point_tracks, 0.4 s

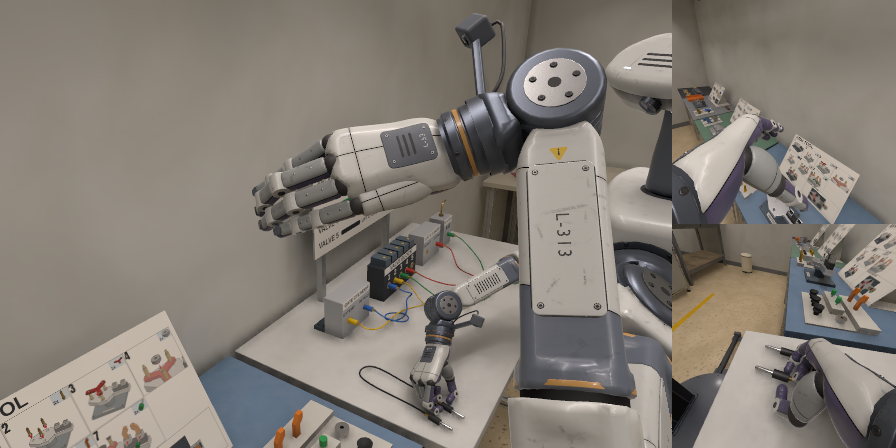R 237 403 1071, 30 95 3, -74 25 -63, 9, tips 18 30 106, 18 65 108, 7 43 74, -10 40 66, -21 39 60. L -16 -24 484, -51 42 75, 84 3 55, 96, tips 15 12 123, 21 -106 124, 4 -106 125, -13 -107 122, -28 -104 102. Base. Camera 773, -1 -93 -37
0: (428.1, 356.3, 1.067)
1: (448.3, 405.4, 1.080)
2: (440.3, 411.9, 1.062)
3: (0.018, 0.030, 0.106)
4: (0.018, 0.065, 0.108)
5: (0.007, 0.043, 0.074)
6: (-0.010, 0.040, 0.066)
7: (-0.021, 0.039, 0.060)
10: (390.7, 128.8, 0.394)
11: (365.7, 201.3, 0.516)
12: (264.2, 194.4, 0.453)
13: (0.015, 0.012, 0.123)
14: (0.021, -0.106, 0.124)
15: (0.004, -0.106, 0.125)
16: (-0.013, -0.107, 0.122)
17: (-0.028, -0.104, 0.102)
base: (0.000, 0.000, 0.000)

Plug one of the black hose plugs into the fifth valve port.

0: (428.1, 357.7, 1.068)
1: (447.2, 407.5, 1.079)
2: (441.4, 412.3, 1.066)
3: (0.017, 0.035, 0.106)
4: (0.018, 0.057, 0.108)
5: (0.007, 0.044, 0.074)
6: (-0.010, 0.040, 0.067)
10: (391.5, 128.6, 0.394)
11: (366.3, 201.1, 0.516)
12: (264.8, 194.2, 0.452)
